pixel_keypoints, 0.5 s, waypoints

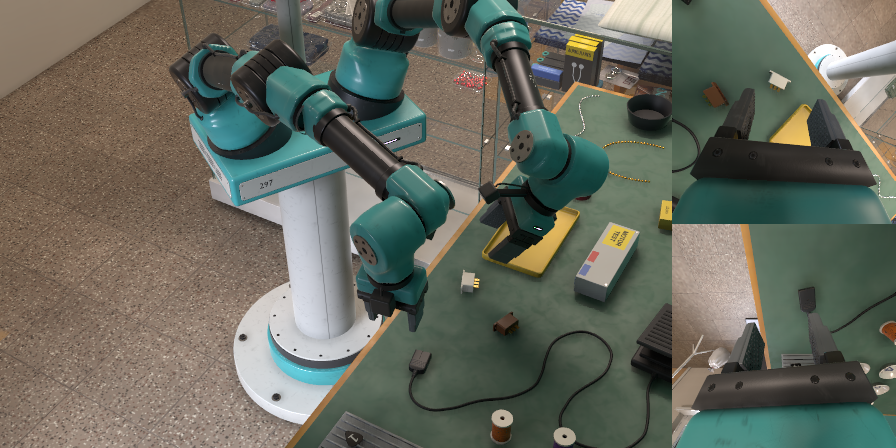R 92 137 1470, 12 64 76, 91 23 -34, 56. L 267 22 1573, -53 59 61, -9 -75 65, 66. Camera 1183, -6 -75 -66

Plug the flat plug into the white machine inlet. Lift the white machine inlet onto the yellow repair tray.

R558587505541646505586665505 L698481509656517513650568509
